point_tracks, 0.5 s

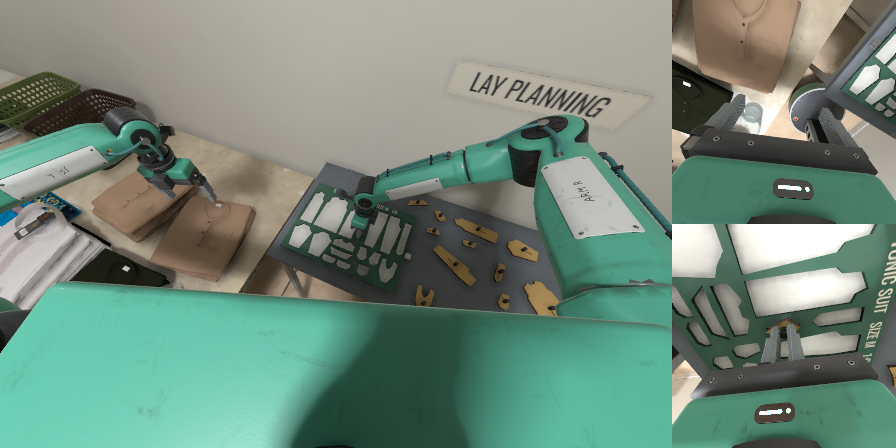R 90 17 816, 0 52 86, 40 -78 47, 10. L -405 -79 627, 0 52 86, 100 6 -4, 110. Base. Camera 746, 0 -52 -86
0: (363.3, 208.9, 0.713)
1: (358.1, 231.0, 0.809)
2: (361.0, 224.4, 0.823)
10: (162.0, 162.8, 0.525)
11: (213.0, 196.0, 0.625)
12: (167.8, 193.5, 0.630)
base: (0.000, 0.000, 0.000)

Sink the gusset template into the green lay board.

0: (363.3, 210.7, 0.723)
1: (358.6, 231.2, 0.821)
2: (360.5, 226.9, 0.830)
10: (162.1, 162.8, 0.525)
11: (213.1, 196.1, 0.625)
12: (167.8, 193.5, 0.630)
